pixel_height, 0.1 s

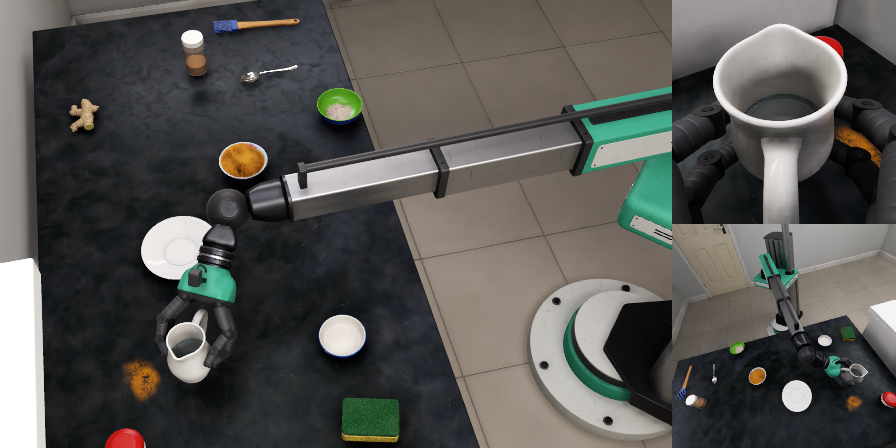R -224 1220 635, -23 48 -84, -97 0 26, 57, tips 19 -37 146, 18 36 146, -18 37 146, -18 -38 146. Camera 1320, 1 80 60, 100 -1 0

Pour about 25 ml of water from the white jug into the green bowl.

R187345126502500499485t500530491i500457483m500457484r500544484
